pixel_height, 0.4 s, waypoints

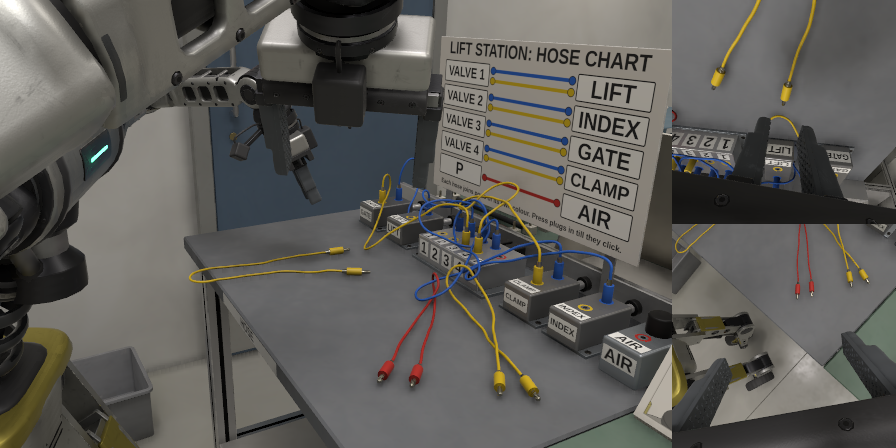R 12 114 472, 4 85 52, 99 5 -16, 100. L -44 307 1037, 38 92 12, -31 0 95, 26. Base. Camera 431, 0 33 94, 100 0 0

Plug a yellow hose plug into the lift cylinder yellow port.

R350161318 L323221067503501490504 B500500500
